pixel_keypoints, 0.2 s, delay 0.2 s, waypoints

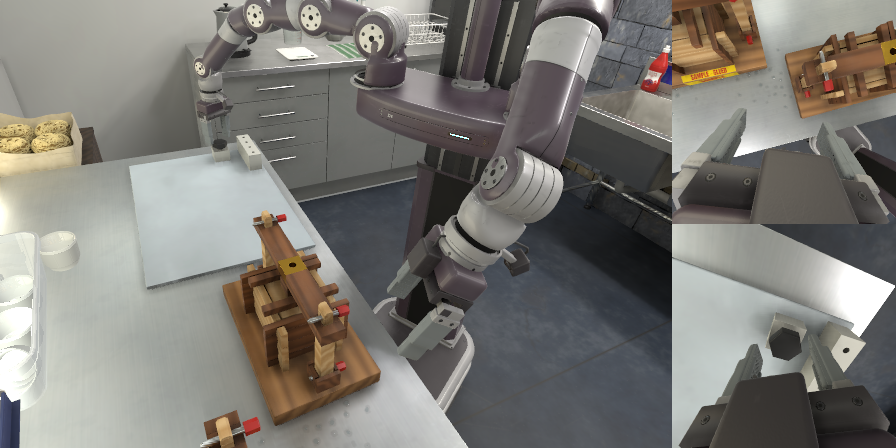R -386 -286 1381, -4 81 59, 57 -46 67, 62. L 92 123 560, -45 73 51, -2 -58 81, 94. Base. Camera 673, 4 -81 -58

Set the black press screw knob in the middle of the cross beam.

R378315500373375500392363500 L621543499562592499576691500 B500500500
